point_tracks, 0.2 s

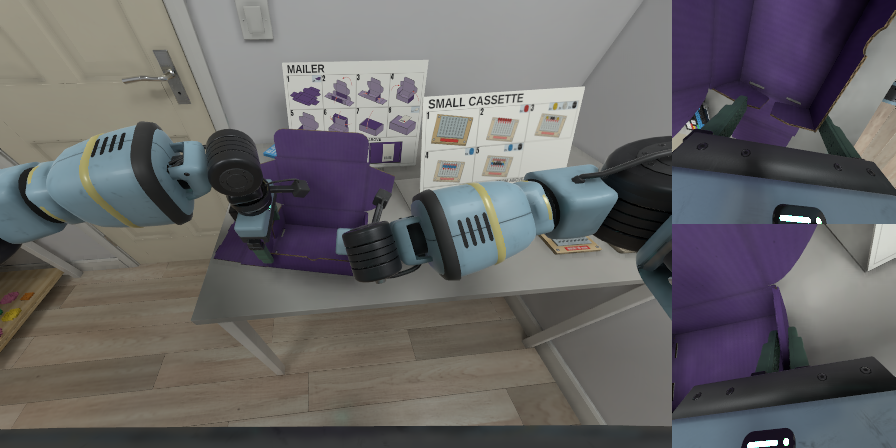R 64 33 523, 7 -2 100, 100 7 -7, 13. L -142 27 494, 1 54 84, 1 84 -54, 98. Base. Camera 450, 0 -67 -74
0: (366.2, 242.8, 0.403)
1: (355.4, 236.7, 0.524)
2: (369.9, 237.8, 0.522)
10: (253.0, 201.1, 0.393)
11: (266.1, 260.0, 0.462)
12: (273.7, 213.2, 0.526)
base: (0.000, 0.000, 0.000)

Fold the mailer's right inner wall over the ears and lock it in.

0: (366.5, 243.0, 0.405)
1: (357.9, 237.5, 0.526)
2: (368.3, 238.2, 0.524)
10: (254.6, 203.2, 0.401)
11: (266.9, 261.0, 0.469)
12: (274.0, 215.9, 0.533)
